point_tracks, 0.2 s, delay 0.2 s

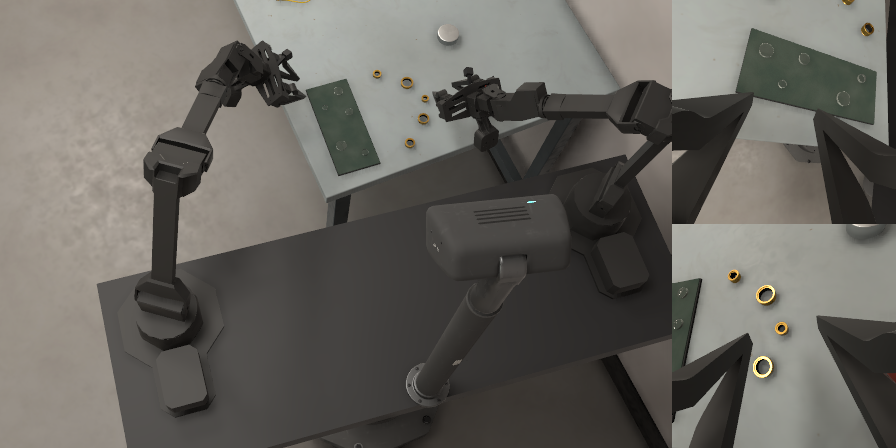R 242 -292 1894, -45 -28 85, 85 -43 31, 51. L -84 -294 1855, 59 21 78, 30 84 -45, 48. Camera 1705, 4 -38 -92
0: (476.8, 98.9, 1.792)
1: (431.6, 96.6, 1.883)
2: (457.7, 84.4, 1.905)
10: (259.3, 67.7, 1.762)
11: (300.5, 99.1, 1.840)
12: (291.7, 75.0, 1.870)

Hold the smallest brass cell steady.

0: (460.3, 104.5, 1.809)
1: (422.0, 100.4, 1.910)
2: (449.9, 88.2, 1.923)
10: (287.4, 65.0, 1.776)
11: (318.0, 101.7, 1.863)
12: (312.9, 76.9, 1.890)
